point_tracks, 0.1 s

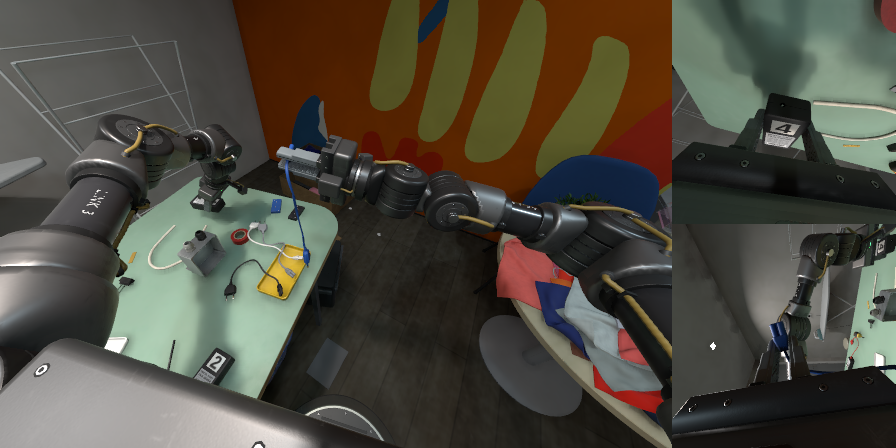R -90 -116 401, -95 -29 11, -8 59 80, 14. L -449 -76 816, -48 48 73, -25 72 -64, 50. Base. Head 14 46. Camera 613, 0 -70 -72
0: (349.2, 176.0, 0.387)
1: (283.9, 150.1, 0.387)
2: (285.7, 166.0, 0.414)
10: (214.8, 181.9, 0.728)
11: (205.9, 208.7, 0.794)
12: (217.4, 196.0, 0.839)
base: (0.000, 0.000, 0.000)
head: (0.244, 0.801)

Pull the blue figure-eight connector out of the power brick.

0: (349.2, 176.1, 0.387)
1: (284.0, 152.1, 0.389)
2: (285.4, 164.3, 0.410)
10: (219.5, 190.5, 0.759)
11: (209.9, 214.8, 0.824)
12: (219.6, 204.4, 0.864)
head: (0.242, 0.802)
